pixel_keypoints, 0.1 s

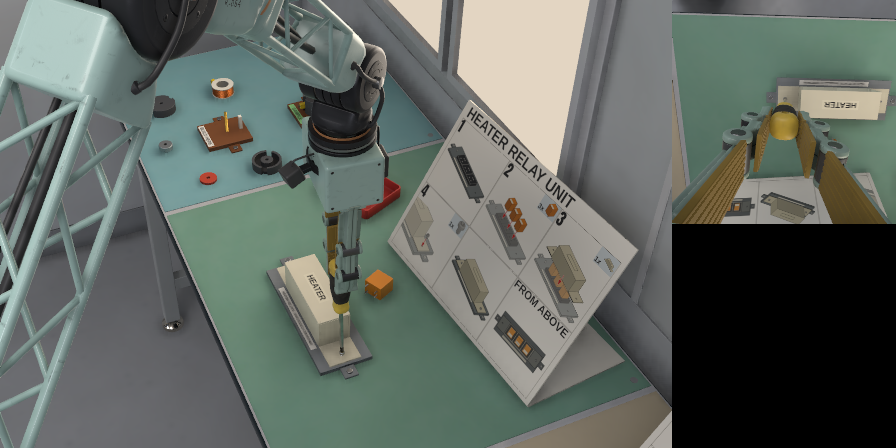R 8 66 1431, 0 75 66, -29 -64 72, 31. Base. Camera 1206, 0 -75 -67

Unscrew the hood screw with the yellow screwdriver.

R506473500510572509502560492 B500500500
